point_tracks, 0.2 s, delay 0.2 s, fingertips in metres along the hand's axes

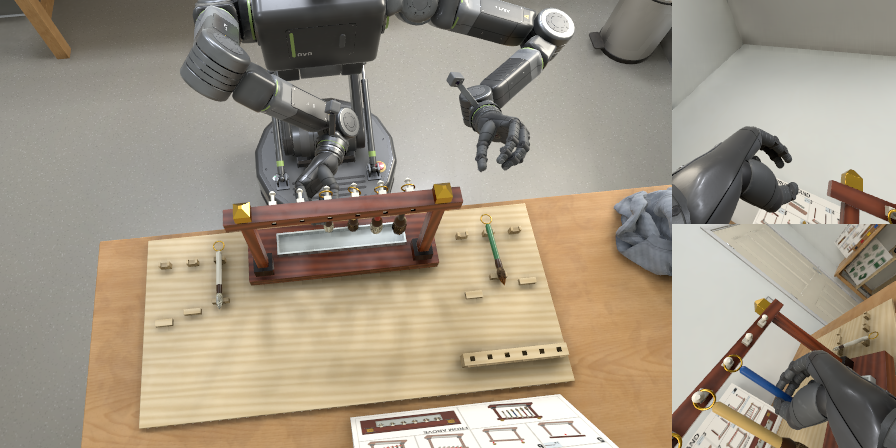R -15 -19 996, 40 81 -42, -92 37 -15, 8, tips 15 38 123, 22 61 123, 3 61 122, -10 40 66, -21 39 60. L 286 -112 938, -38 82 -43, -64 10 76, 27, tips 15 -26 125, 23 -68 126, 6 -68 125, -10 -40 66, -22 -39 60. Base. Camera 1090, -2 -41 -91
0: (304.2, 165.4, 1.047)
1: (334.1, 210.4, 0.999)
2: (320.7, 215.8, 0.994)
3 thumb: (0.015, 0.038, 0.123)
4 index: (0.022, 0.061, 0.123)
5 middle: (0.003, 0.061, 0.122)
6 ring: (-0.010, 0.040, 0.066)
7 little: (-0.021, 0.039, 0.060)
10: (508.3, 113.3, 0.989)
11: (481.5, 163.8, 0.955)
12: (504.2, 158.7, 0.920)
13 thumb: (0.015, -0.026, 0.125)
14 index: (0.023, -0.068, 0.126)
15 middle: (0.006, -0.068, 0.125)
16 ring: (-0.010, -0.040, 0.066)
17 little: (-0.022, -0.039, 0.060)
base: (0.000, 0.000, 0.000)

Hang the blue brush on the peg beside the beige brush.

0: (304.0, 164.6, 1.048)
1: (335.0, 209.1, 1.000)
2: (319.5, 215.3, 0.995)
3 thumb: (0.015, 0.036, 0.123)
4 index: (0.022, 0.063, 0.123)
5 middle: (0.003, 0.064, 0.122)
7 little: (-0.021, 0.038, 0.060)
10: (544.1, 145.6, 0.933)
11: (495.4, 192.2, 0.928)
12: (517.9, 194.9, 0.883)
13 thumb: (0.015, -0.023, 0.125)
14 index: (0.023, -0.070, 0.126)
15 middle: (0.006, -0.071, 0.125)
16 ring: (-0.010, -0.040, 0.065)
17 little: (-0.021, -0.039, 0.059)
